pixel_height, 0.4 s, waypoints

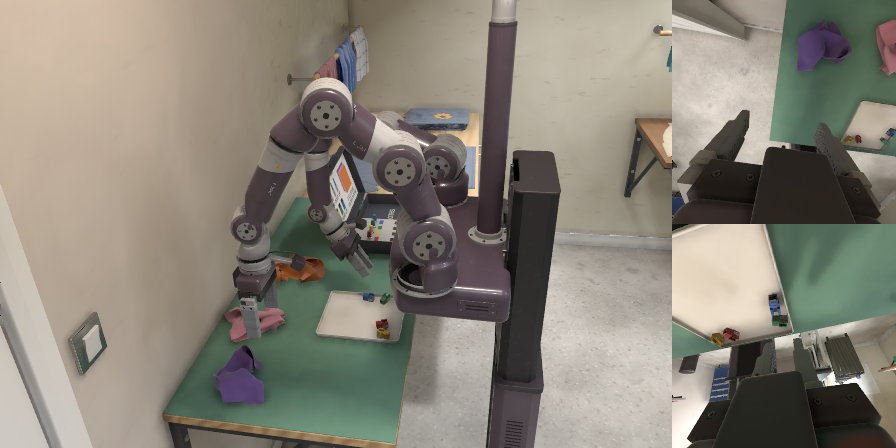R 36 932 1470, 55 82 -15, 27 0 96, 27. L -197 749 1013, 0 100 0, 24 0 97, 94. Base. Camera 1040, -3 47 88, 100 6 0

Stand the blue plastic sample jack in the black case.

R366288041498493494500 L262316291
